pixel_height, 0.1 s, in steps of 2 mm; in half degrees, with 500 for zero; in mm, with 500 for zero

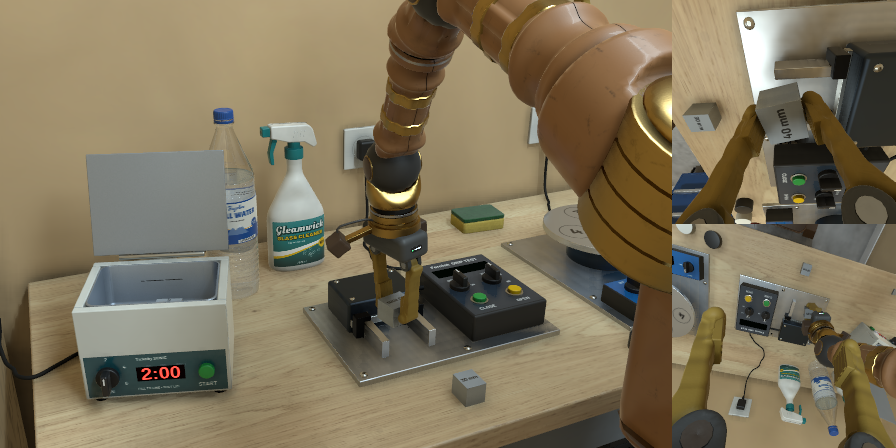R 234 123 814, 0 100 0, -92 0 -39, 100. L 84 491 861, 6 100 4, -57 0 82, 34. Camera 1483, 0 39 92, 100 0 0

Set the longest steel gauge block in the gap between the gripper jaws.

R542040680500500500500 L399301491501513500489
